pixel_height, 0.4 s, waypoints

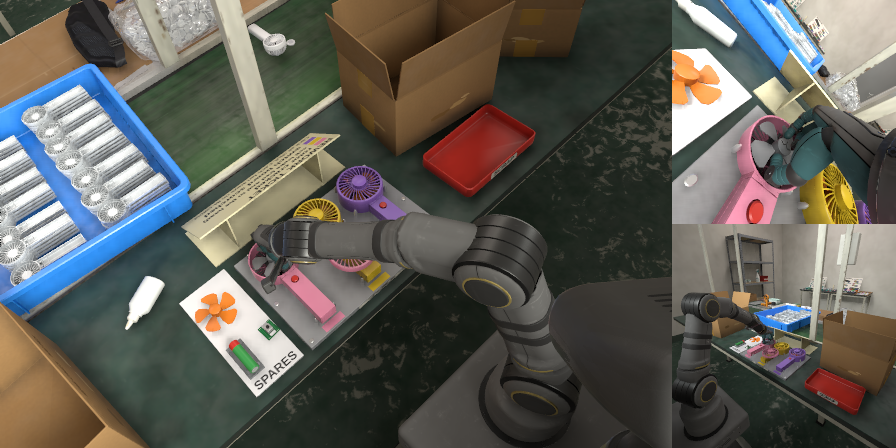R -207 890 535, -5 100 5, -67 -7 74, 16, tips 14 19 91, 14 59 91, 6 36 62. Base. Camera 922, -8 83 56, 100 10 0

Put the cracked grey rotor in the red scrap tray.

R272257031500500500496t500505500i500495500m500500500 B500500500
